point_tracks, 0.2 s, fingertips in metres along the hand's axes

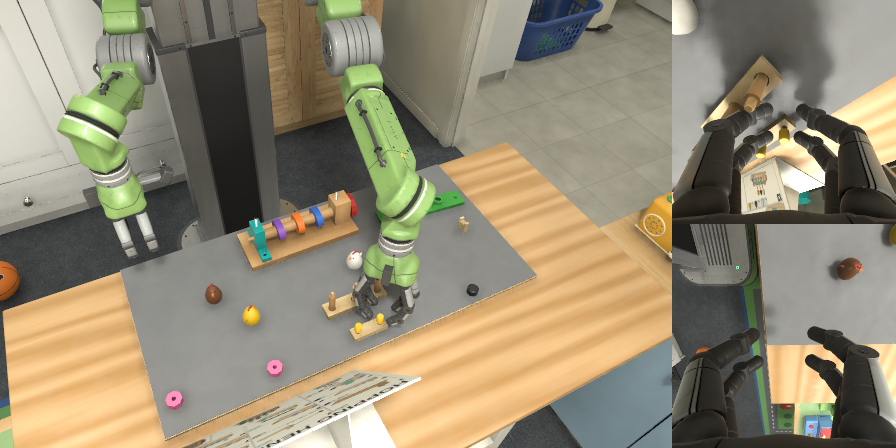R -360 21 957, -2 66 75, 45 68 -58, 53, tips 18 -34 147, 18 34 147, -18 34 146, -18 -34 146. L 86 157 970, -9 80 60, 95 25 -20, 25, tips 18 21 147, 18 -20 147, -18 -20 146, -18 20 147. Base. Camera 869, 2 -66 -75
0: (118.2, 187.8, 0.867)
1: (133.1, 221.0, 0.978)
2: (142.1, 248.6, 0.936)
3 thumb: (0.018, -0.034, 0.147)
4 index: (0.018, 0.034, 0.147)
5 middle: (-0.018, 0.034, 0.146)
6 ring: (-0.018, -0.034, 0.146)
10: (391.6, 259.1, 0.898)
11: (393.5, 311.5, 0.966)
12: (370.1, 304.5, 0.975)
13 thumb: (0.018, 0.021, 0.147)
14 index: (0.018, -0.020, 0.147)
15 middle: (-0.018, -0.020, 0.146)
16 ring: (-0.018, 0.020, 0.147)
base: (0.000, 0.000, 0.000)

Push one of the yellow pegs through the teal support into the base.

0: (118.1, 187.8, 0.867)
1: (133.0, 221.0, 0.978)
2: (142.1, 248.7, 0.936)
3 thumb: (0.018, -0.035, 0.147)
4 index: (0.018, 0.035, 0.147)
5 middle: (-0.018, 0.033, 0.146)
10: (391.5, 259.1, 0.898)
11: (390.5, 310.6, 0.967)
12: (372.8, 305.4, 0.974)
13 thumb: (0.018, 0.016, 0.147)
14 index: (0.018, -0.014, 0.147)
15 middle: (-0.018, -0.016, 0.146)
16 ring: (-0.018, 0.014, 0.147)
